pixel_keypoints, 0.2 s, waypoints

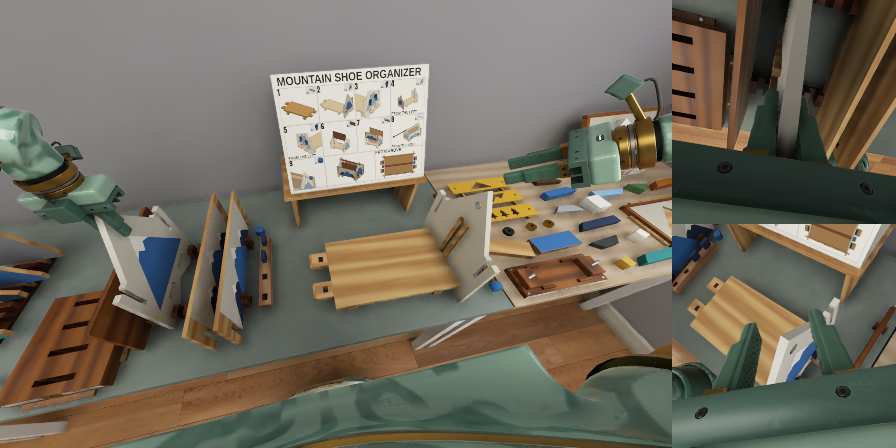R 338 -102 424, -63 7 77, 56 -64 52, 44. L -448 13 461, 0 63 78, 98 -15 12, 12. Base. Camera 628, 0 -62 -78

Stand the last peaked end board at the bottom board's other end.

R777388500 L214426450279497459268500462 B500500500
